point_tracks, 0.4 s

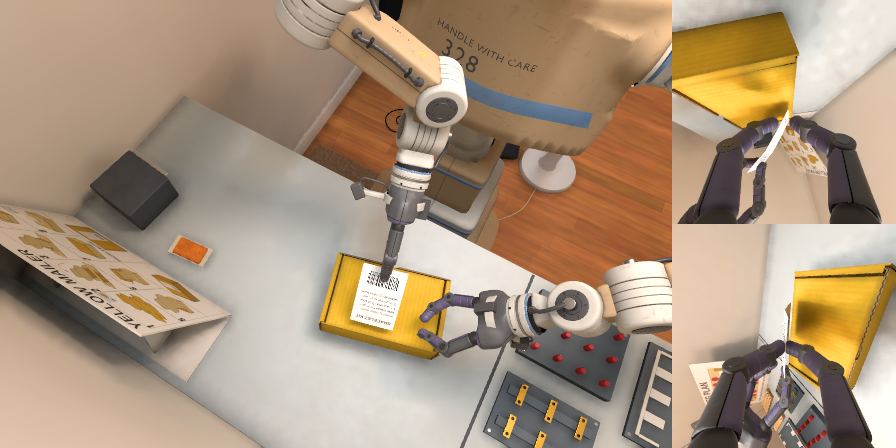R 82 79 732, -20 94 29, 15 -26 95, 0, tips 0 -5 146, 0 6 146. L 152 169 735, -73 24 64, -25 78 -57, 12, tips 0 14 146, 0 -14 146. Base. Camera 873, 1 -41 -91
0: (402.6, 202.1, 0.698)
1: (384.4, 273.0, 0.722)
2: (385.0, 268.7, 0.741)
3: (0.000, -0.005, 0.146)
4: (0.000, 0.006, 0.146)
10: (495.4, 317.2, 0.658)
11: (424.7, 333.1, 0.726)
12: (427.4, 315.6, 0.744)
13: (0.000, 0.014, 0.146)
14: (0.000, -0.014, 0.146)
base: (0.000, 0.000, 0.000)

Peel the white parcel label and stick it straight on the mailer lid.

0: (401.0, 207.4, 0.706)
1: (383.1, 277.3, 0.731)
2: (383.7, 272.9, 0.750)
3: (0.000, 0.007, 0.139)
4: (0.000, -0.009, 0.138)
10: (495.2, 316.9, 0.659)
11: (424.7, 332.9, 0.727)
12: (427.3, 315.5, 0.745)
13: (0.000, 0.015, 0.146)
14: (0.000, -0.014, 0.147)
